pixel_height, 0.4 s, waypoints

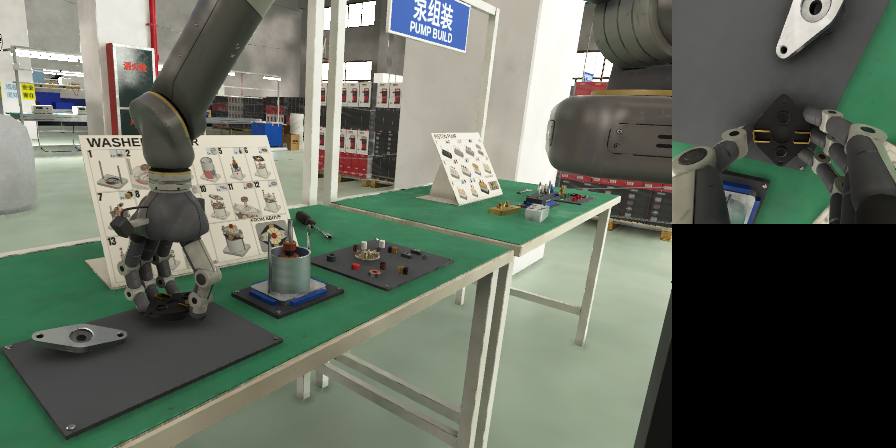R -243 299 669, -2 100 1, -89 -2 45, 71, tips 0 -50 175, 30 33 178, 0 44 178, -30 32 178. Base. Camera 328, 1 24 97, 100 -5 0

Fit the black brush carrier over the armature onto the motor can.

R187218154499511500485t500525495i500485496m500486498r500487496 B500500500
